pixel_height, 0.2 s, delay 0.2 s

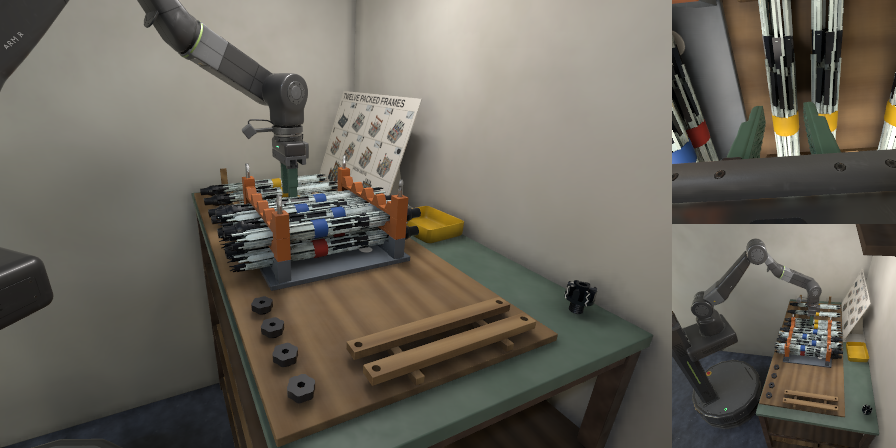R -108 262 867, 0 100 0, -41 0 91, 37. Base. Camera 343, 0 37 93, 100 -1 0

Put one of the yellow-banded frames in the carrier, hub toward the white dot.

R289201053
